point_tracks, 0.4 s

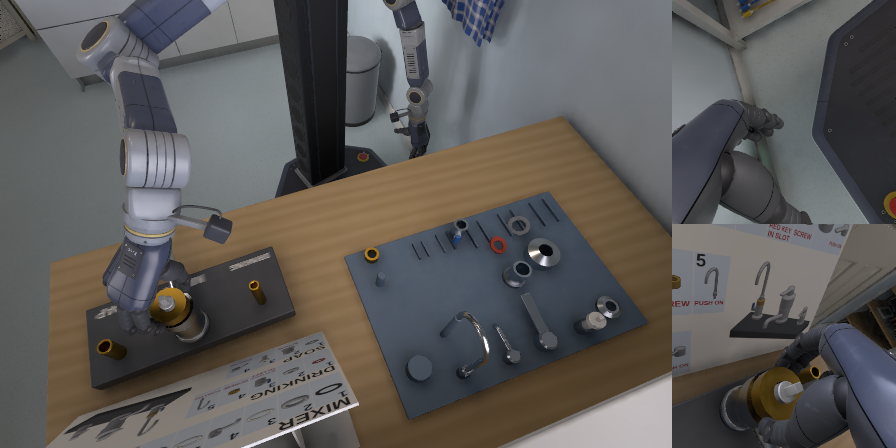R -250 121 575, 1 51 86, -48 76 -44, 50, tips 15 15 124, 23 79 126, 6 80 126, -10 41 61, -22 40 55. L 251 -290 1404, -28 9 96, -51 -86 -6, 96, tips 15 12 123, 21 -106 124, 4 -106 125, -13 -107 122, -28 -104 102. Base. Camera 1505, 0 -50 -86
0: (130.4, 272.4, 0.471)
1: (183.6, 284.7, 0.590)
2: (152.3, 324.4, 0.559)
3: (0.015, 0.015, 0.124)
4: (0.023, 0.079, 0.126)
5: (0.006, 0.080, 0.126)
6: (-0.010, 0.041, 0.061)
7: (-0.022, 0.040, 0.055)
10: (419.7, 133.2, 1.289)
11: (395.8, 129.8, 1.400)
12: (411.5, 157.4, 1.407)
13: (0.015, 0.012, 0.123)
14: (0.021, -0.106, 0.124)
15: (0.004, -0.106, 0.125)
16: (-0.013, -0.107, 0.122)
17: (-0.028, -0.104, 0.102)
base: (0.000, 0.000, 0.000)

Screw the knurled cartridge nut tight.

0: (130.8, 272.8, 0.472)
1: (186.2, 299.5, 0.579)
2: (149.2, 308.9, 0.572)
3: (0.015, 0.021, 0.124)
4: (0.023, 0.077, 0.126)
5: (0.007, 0.072, 0.125)
6: (-0.010, 0.042, 0.060)
7: (-0.021, 0.041, 0.055)
10: (419.7, 133.2, 1.289)
11: (395.8, 129.8, 1.400)
12: (411.5, 157.4, 1.408)
